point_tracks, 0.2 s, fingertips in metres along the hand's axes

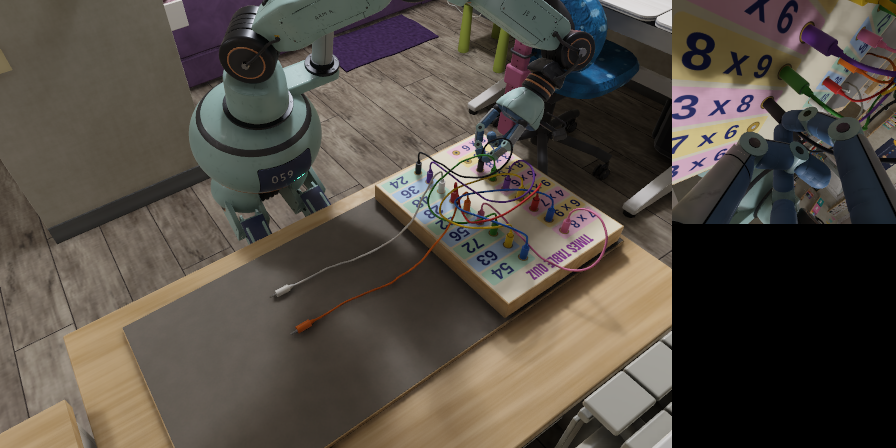R 305 -140 1072, -57 79 23, -61 -22 -76, 13, tips 0 28 103, 7 3 143, -7 3 143. Base. Camera 780, -7 -69 -72
0: (522.4, 105.5, 1.045)
1: (487.3, 157.3, 1.084)
2: (481.0, 152.2, 1.060)
3 thumb: (0.000, 0.028, 0.103)
4 index: (0.007, 0.003, 0.143)
5 middle: (-0.007, 0.003, 0.143)
base: (0.000, 0.000, 0.000)

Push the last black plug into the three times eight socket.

0: (522.4, 105.3, 1.044)
1: (488.5, 158.1, 1.089)
2: (479.7, 151.0, 1.054)
3 thumb: (0.000, 0.028, 0.102)
4 index: (0.017, 0.008, 0.145)
5 middle: (-0.017, 0.008, 0.145)
